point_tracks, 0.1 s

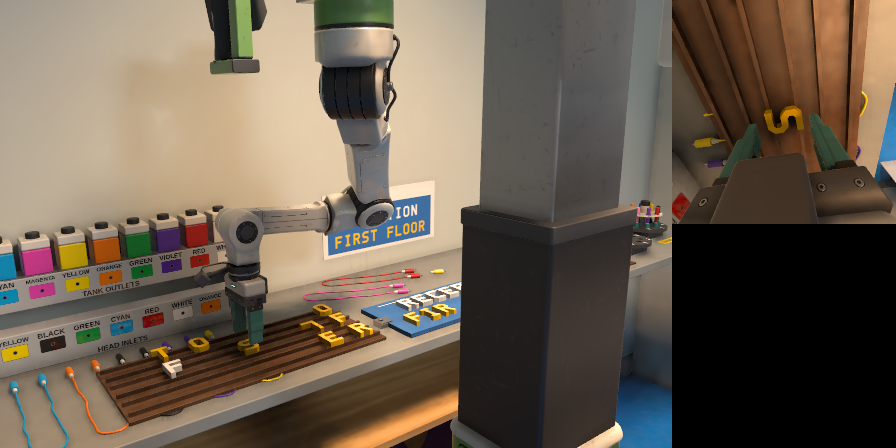R -187 228 1237, 2 97 23, 58 17 -80, 64. Base. Camera 1406, -2 -97 -23
0: (243.2, 276.6, 1.210)
1: (237.8, 324.7, 1.270)
2: (255.8, 337.3, 1.203)
base: (0.000, 0.000, 0.000)

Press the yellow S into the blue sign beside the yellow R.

0: (243.5, 281.4, 1.212)
1: (238.1, 329.2, 1.273)
2: (256.1, 342.0, 1.206)
